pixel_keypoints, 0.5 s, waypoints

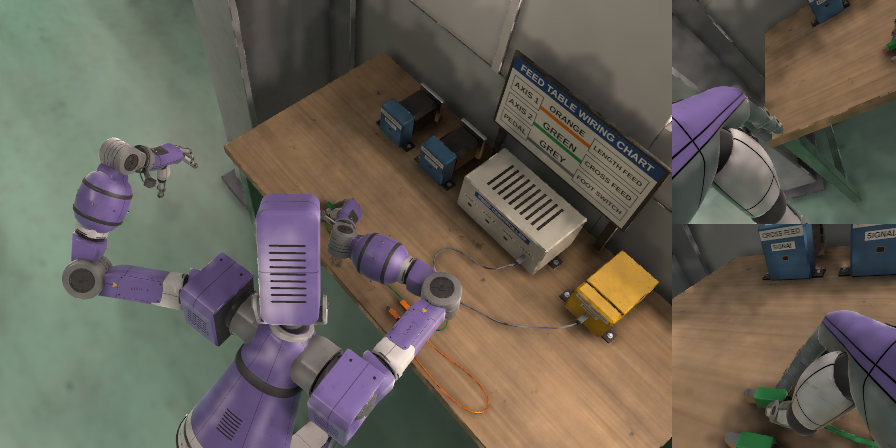R -7 -44 1814, -47 -8 88, 73 -59 34, 1, tips 16 35 124, 16 59 125, 7 44 71, -10 40 63. L -409 -118 1624, 0 50 86, -61 68 -39, 96, tips 15 12 123, 21 -106 124, 4 -106 125, -13 -107 122. Base. Camera 1565, -1 -50 -86

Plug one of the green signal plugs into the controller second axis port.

R542485466515467463518466462t500508498i501492498m500500495r500501494 L331389500 B500500500
